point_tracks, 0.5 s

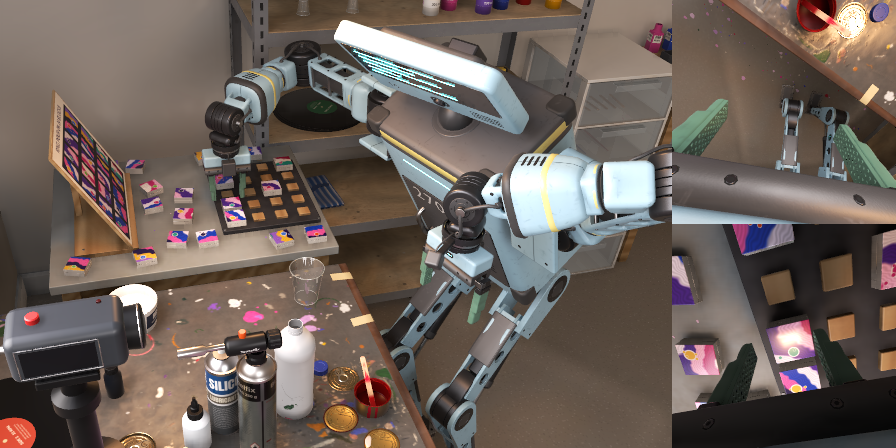R -271 -76 1756, -6 81 58, 96 -12 26, 60. L 201 128 1239, -6 80 59, -60 -50 62, 110. Base. Camera 1026, 5 -81 -58
0: (225.1, 150.7, 1.687)
1: (210.8, 194.2, 1.746)
2: (242.6, 190.8, 1.767)
10: (459.7, 241.8, 1.168)
11: (423.4, 275.2, 1.280)
12: (475.2, 316.8, 1.199)
base: (0.000, 0.000, 0.000)

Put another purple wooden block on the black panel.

0: (190.0, 140.3, 1.713)
1: (177.1, 182.3, 1.777)
2: (209.0, 181.4, 1.789)
10: (459.5, 241.8, 1.168)
11: (423.2, 275.2, 1.280)
12: (475.0, 316.8, 1.199)
